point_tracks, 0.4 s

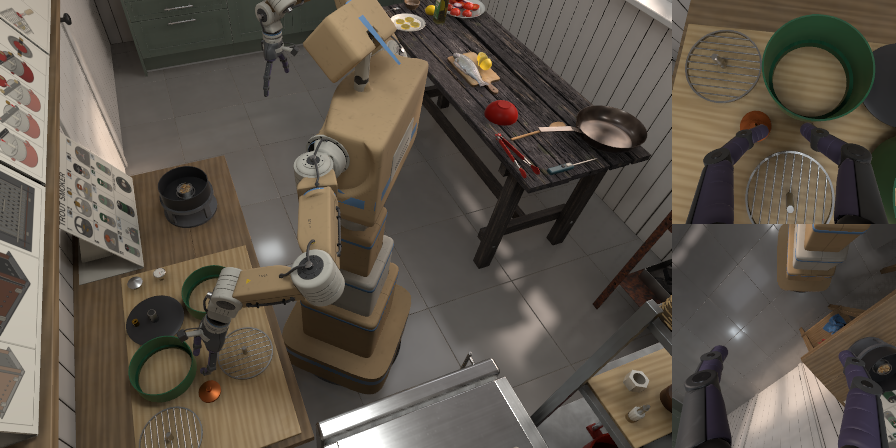R -198 -478 1582, -1 64 77, -39 71 -59, 126, tips 0 -74 146, 0 74 147. L -345 347 1208, -40 74 55, -49 -68 55, 37, tips 0 27 146, 0 -26 147. Base. Camera 2148, 2 -64 -77
0: (272.5, 46.2, 1.490)
1: (285.5, 68.3, 1.625)
2: (265.3, 91.4, 1.539)
3: (0.000, -0.074, 0.146)
4: (0.000, 0.074, 0.147)
10: (211.7, 330.5, 1.143)
11: (195.9, 350.2, 1.224)
12: (203.2, 368.8, 1.192)
13: (0.000, 0.027, 0.146)
14: (0.000, -0.026, 0.147)
base: (0.000, 0.000, 0.000)

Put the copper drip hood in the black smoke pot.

0: (272.4, 46.1, 1.489)
1: (285.4, 68.2, 1.625)
2: (265.2, 91.3, 1.538)
10: (218.4, 354.7, 1.144)
11: (201.6, 375.4, 1.220)
12: (211.6, 393.5, 1.191)
